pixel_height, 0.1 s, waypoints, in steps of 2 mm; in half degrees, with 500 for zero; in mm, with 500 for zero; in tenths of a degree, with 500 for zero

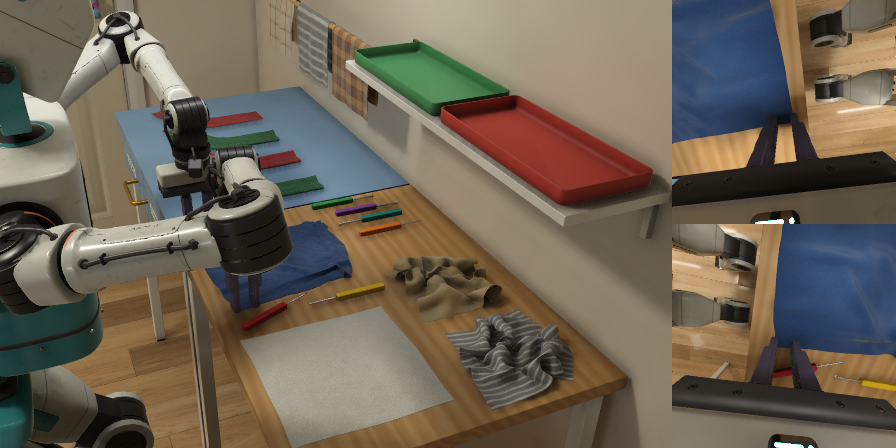R -154 760 1057, -1 100 3, 90 0 43, 23. L -256 760 1250, 2 100 -2, -92 1 -39, 23. Base. Camera 1554, 0 50 87, 100 0 0

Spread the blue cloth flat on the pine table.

R243302395501500501499 L201242396500500500499 B500500500
